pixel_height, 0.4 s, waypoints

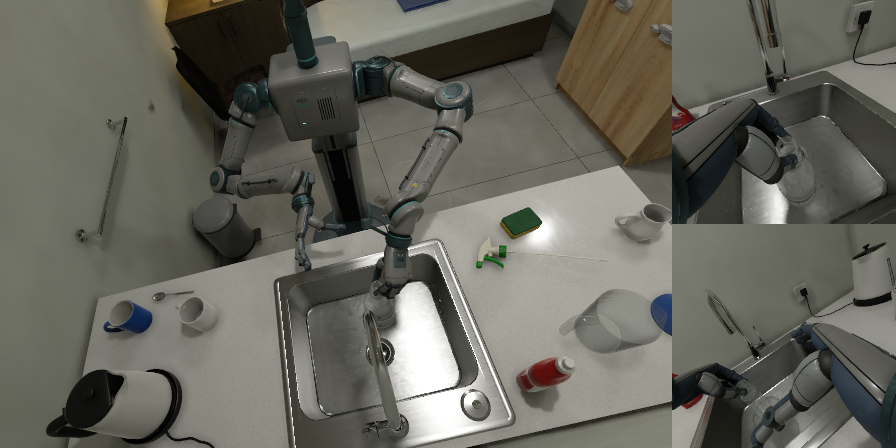R -161 804 433, 73 38 -57, -58 -10 -81, 93, tips 15 -28 112, 21 121 108, 4 123 112, -13 123 108, -30 117 86. L -39 860 335, -46 88 -9, -19 0 98, 18, tips 15 -29 121, 20 -63 123, 3 -62 123, -12 -56 119, -28 -58 108. Camera 961, -15 84 53, 99 17 0

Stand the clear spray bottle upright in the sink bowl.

R308231192500500500500t499500500i500500500m500500500r500500500l500500500 L377289082500500500485t505468483i500520494m502512494r500500500l500499500
